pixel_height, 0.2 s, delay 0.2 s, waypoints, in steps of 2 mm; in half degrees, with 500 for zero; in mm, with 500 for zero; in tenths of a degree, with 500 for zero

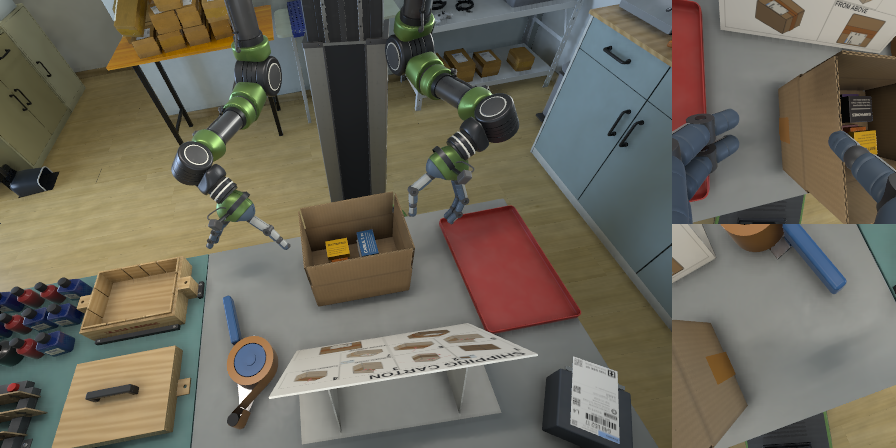R -286 671 457, 5 93 -36, -97 13 20, 126, tips 0 -102 128, 12 102 128, -12 102 129. L 156 625 493, -26 86 -44, -96 -29 0, 72, tips 0 45 145, 12 -44 147, -12 -44 147. Base. Camera 1611, -8 79 61, 99 11 0

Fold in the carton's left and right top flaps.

R246245477493491515500t500499499i500499499m500501499 L437218479499502506500t500500500i500500500m500500500 B500500500
